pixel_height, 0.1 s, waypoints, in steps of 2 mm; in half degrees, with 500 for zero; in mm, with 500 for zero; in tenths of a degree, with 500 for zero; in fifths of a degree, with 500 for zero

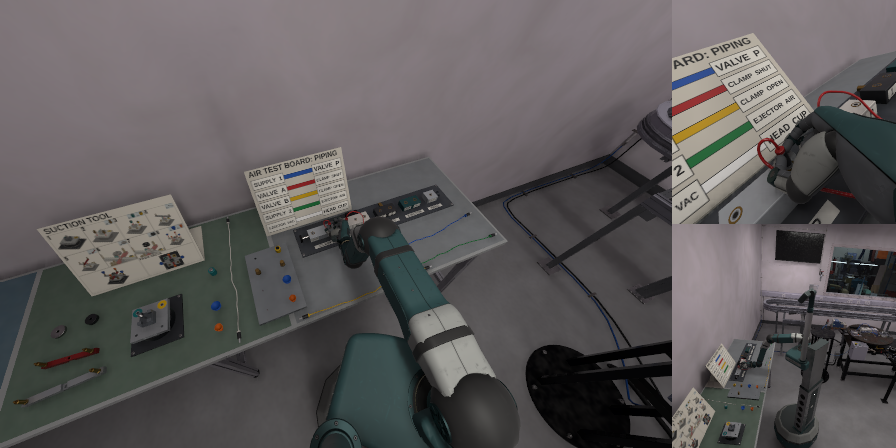R -35 904 632, -76 41 50, 54 -2 84, 2, tips 19 35 106, 19 58 107, 6 45 62. Base. Head 18 55. Camera 1817, 0 82 58, 100 0 0

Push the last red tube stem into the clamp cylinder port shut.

R327226451499500500499t501519489i503481486m500499501 B500500500 E500499
